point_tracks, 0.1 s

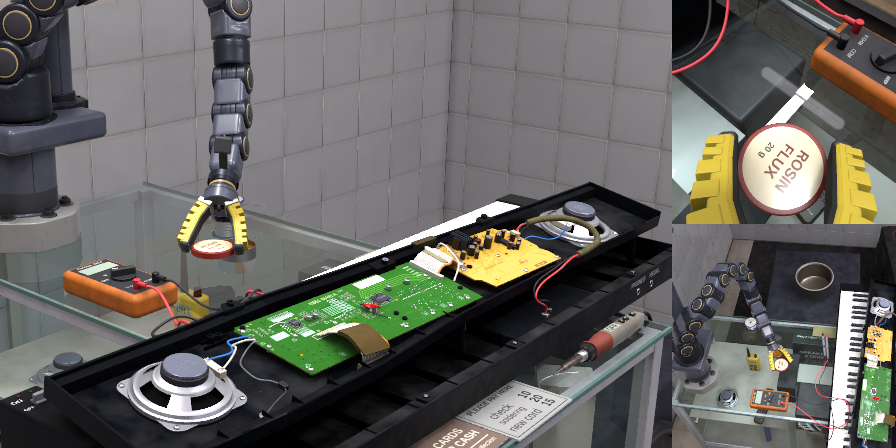R -171 25 1563, -7 80 -60, -100 -5 6, 55. Camera 557, 2 -95 -31
0: (223.5, 174.3, 1.635)
1: (238.8, 241.9, 1.561)
2: (185.7, 239.4, 1.565)

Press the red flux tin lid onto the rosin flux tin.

0: (235.8, 166.4, 1.665)
1: (250.4, 232.1, 1.592)
2: (202.8, 230.2, 1.594)
